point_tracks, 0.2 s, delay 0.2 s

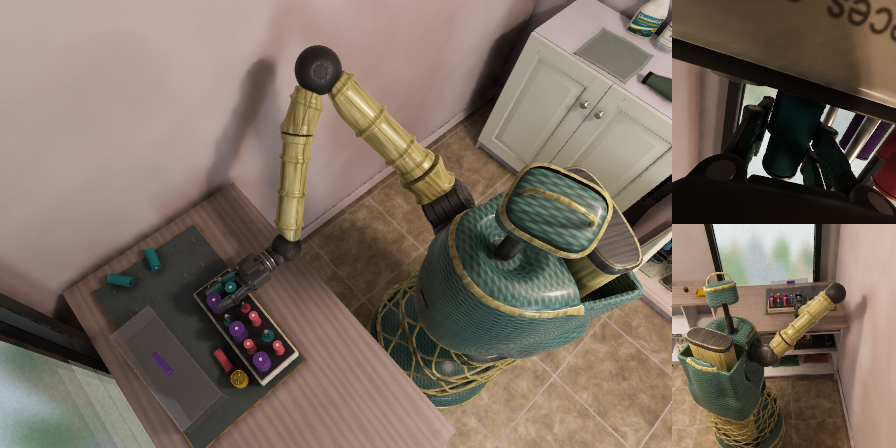R -313 198 1136, -75 57 -33, 66 67 -33, 37. Base. Camera 1212, 3 -47 -88
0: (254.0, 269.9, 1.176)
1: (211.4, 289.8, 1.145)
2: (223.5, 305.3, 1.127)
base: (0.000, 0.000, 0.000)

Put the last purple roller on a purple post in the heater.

0: (254.1, 270.1, 1.176)
1: (210.1, 288.1, 1.148)
2: (225.1, 307.3, 1.125)
